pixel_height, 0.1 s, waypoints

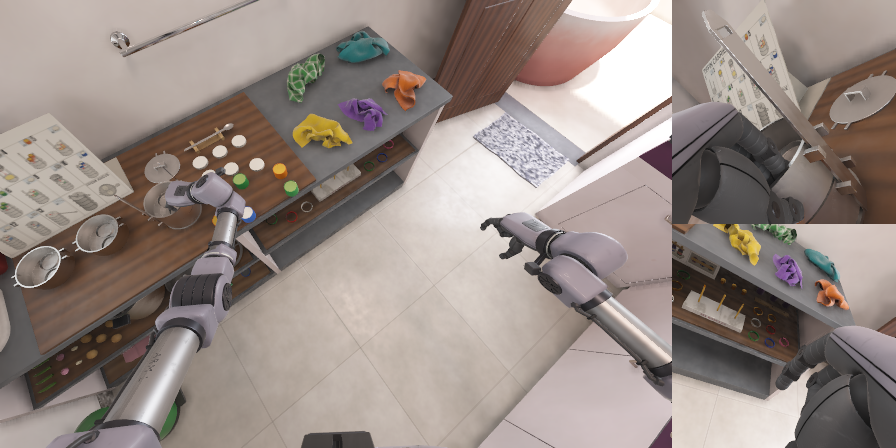R 431 662 212, 0 100 0, -30 0 95, 49, tips 15 1 124, 24 87 126, 5 43 74, -11 40 66, -27 38 60. L -489 757 380, -32 95 5, 93 33 -18, 3, tips 16 -39 125, 21 -58 126, 5 -54 125, -11 -55 122, -32 -67 109. Base. Camera 856, 0 93 36, 100 0 0

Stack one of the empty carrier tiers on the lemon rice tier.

R489241190500490500495t500504500i500499500m500500500r500500501l500500500 L187199100500499501501t500501500i500498500m500498500r500498500l500498500 B500500500
